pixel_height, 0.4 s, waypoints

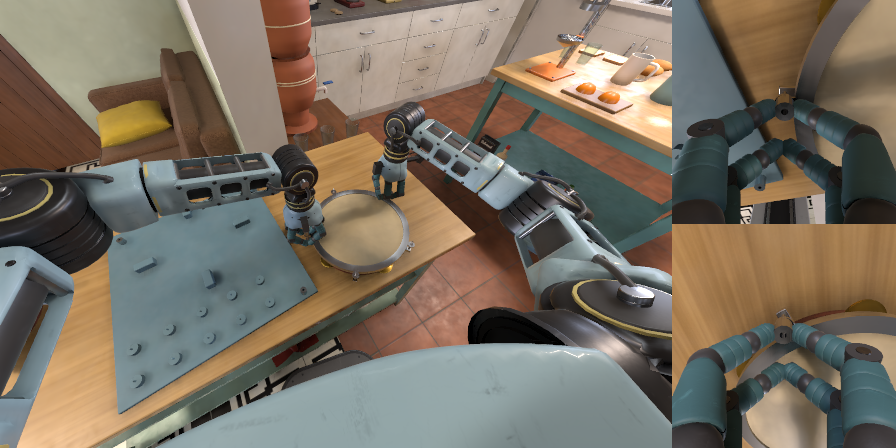R 144 488 455, -1 100 -1, 31 0 -95, 9, tips 19 -13 130, 19 12 130, -19 6 128, -19 -5 128. L -74 489 308, 0 100 0, 97 0 24, 9, tips 19 13 130, 19 -12 131, -19 -6 128, -19 5 128. Base. Head -18 54. Camera 552, 0 82 58, 100 0 0

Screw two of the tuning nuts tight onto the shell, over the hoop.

R384188064500617499491t500511496i500483492m500490495r500510495 L300234063500617500491t500489496i500519491m500511494r500489494 B500500500
